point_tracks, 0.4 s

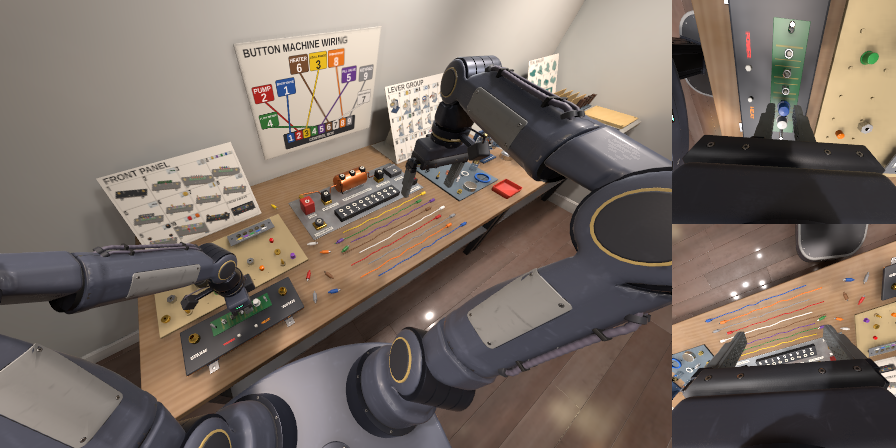R 222 -91 541, 0 66 75, -95 23 -20, 110. L -253 227 633, 0 65 76, -53 -64 56, 25. Base. Camera 704, 0 -66 -76
0: (445.3, 138.7, 0.451)
1: (449.6, 180.3, 0.555)
2: (402.9, 190.9, 0.528)
10: (230.4, 284.1, 0.542)
11: (243.0, 296.6, 0.646)
12: (247.8, 309.9, 0.621)
base: (0.000, 0.000, 0.000)

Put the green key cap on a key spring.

0: (445.3, 138.8, 0.450)
1: (449.6, 180.3, 0.554)
2: (402.9, 191.0, 0.528)
10: (207.4, 267.9, 0.536)
11: (223.6, 282.3, 0.641)
12: (228.3, 296.9, 0.613)
